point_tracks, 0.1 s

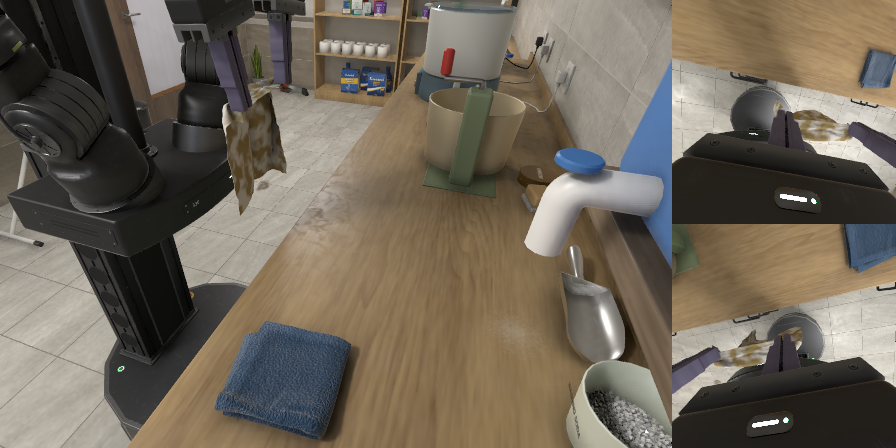R -139 -179 540, 10 73 67, -32 67 -68, 2. L -93 -257 652, 0 90 43, -33 40 -86, 2. Camera 1296, 2 -82 -58
0: (212.6, 6.1, 0.459)
1: (242.8, 96.0, 0.547)
2: (235.3, 102.8, 0.532)
10: (277.6, -4.5, 0.601)
11: (279.0, 76.0, 0.643)
12: (284.6, 75.2, 0.661)

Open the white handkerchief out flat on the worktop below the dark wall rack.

0: (212.3, 5.9, 0.458)
1: (243.0, 95.7, 0.548)
2: (234.4, 103.3, 0.530)
10: (277.8, -4.5, 0.600)
11: (279.2, 76.0, 0.642)
12: (284.9, 75.1, 0.661)
